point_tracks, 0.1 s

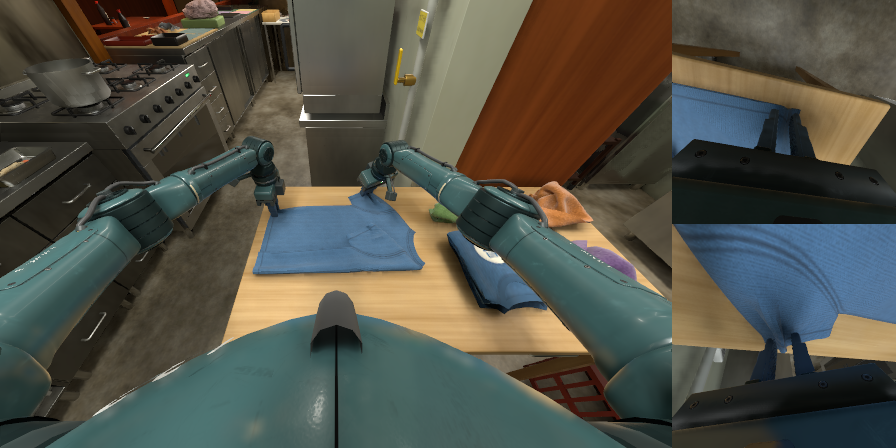R 105 -112 765, -21 32 92, -87 37 -33, 21. L -193 -42 707, -1 66 75, 1 -75 66, 16. Base. Head 0 49. Camera 1318, 0 -66 -75
0: (379.6, 171.3, 0.655)
1: (370.6, 188.2, 0.772)
2: (360.7, 192.1, 0.758)
10: (265.3, 179.0, 0.617)
11: (275.1, 205.5, 0.719)
12: (272.9, 213.8, 0.695)
base: (0.000, 0.000, 0.000)
head: (0.001, 0.851)

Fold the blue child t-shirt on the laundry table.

0: (379.1, 172.8, 0.657)
1: (369.6, 190.0, 0.774)
2: (360.9, 193.3, 0.762)
10: (264.8, 180.8, 0.619)
11: (274.7, 207.8, 0.720)
12: (272.9, 215.1, 0.698)
head: (0.002, 0.851)
